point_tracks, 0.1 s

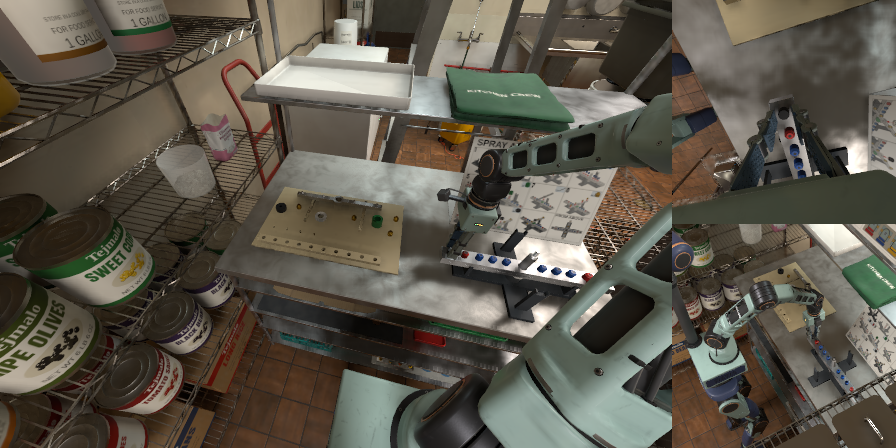R 336 67 712, 0 66 75, 23 -73 64, 28. Base. Camera 678, 0 -66 -75
0: (469.5, 218.2, 0.622)
1: (453.0, 253.3, 0.696)
2: (451.8, 240.1, 0.727)
base: (0.000, 0.000, 0.000)

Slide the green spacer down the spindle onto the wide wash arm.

0: (466.5, 209.4, 0.613)
1: (450.6, 249.4, 0.679)
2: (448.8, 229.8, 0.726)
